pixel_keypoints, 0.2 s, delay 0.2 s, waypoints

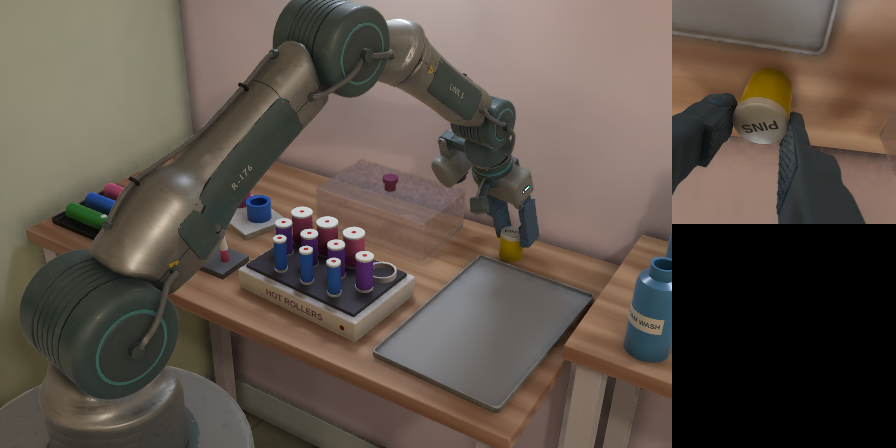R 293 8 1435, 28 68 68, -68 -36 64, 38. Base. Camera 780, -2 -86 -51

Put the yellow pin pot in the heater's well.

R658425496680507499657492494 B500499500
